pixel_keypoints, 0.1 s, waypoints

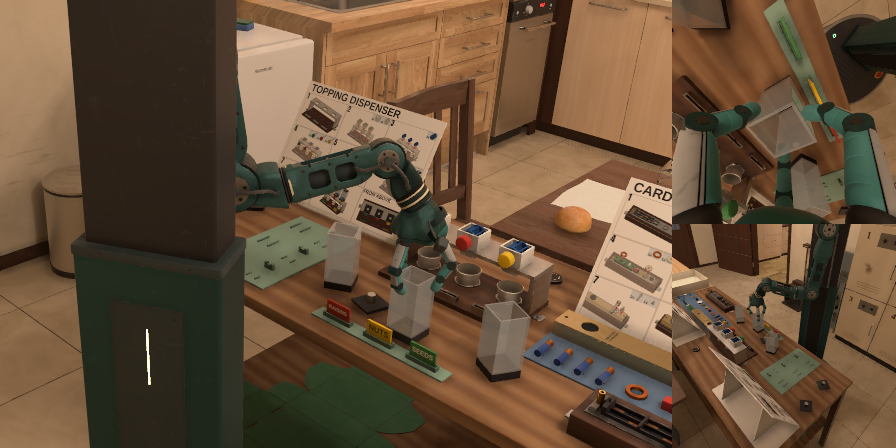R 141 105 1563, -6 90 43, -98 -14 16, 59, tips 0 -40 152, 29 17 151, -35 20 152. Base. Camera 883, 6 -90 -43

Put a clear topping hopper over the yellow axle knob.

R593462493603555495569547493t500512497i492495497m516491495 B500500500
